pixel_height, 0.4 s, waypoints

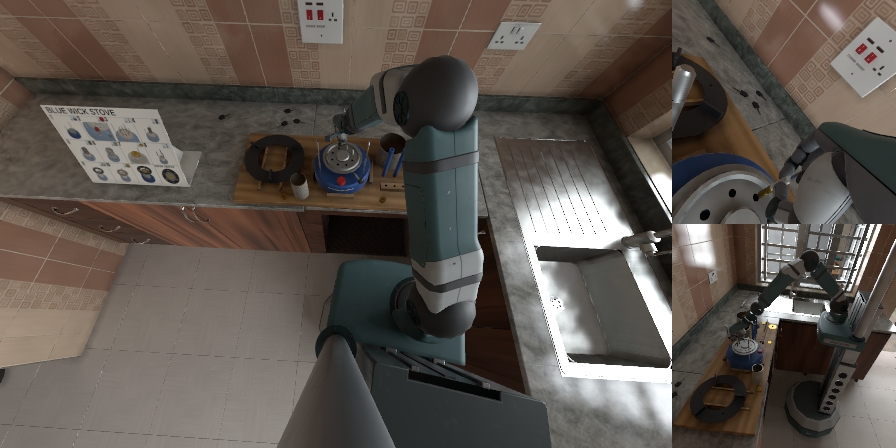R 13 659 624, -1 100 5, -27 -5 96, 0, tips 18 35 106, 19 54 108, 6 44 68. Base. Head 12 67. Camera 831, 0 92 39, 100 0 0

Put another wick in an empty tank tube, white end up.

R338140169501500500500t500502499i500498499m500500500 B500500500
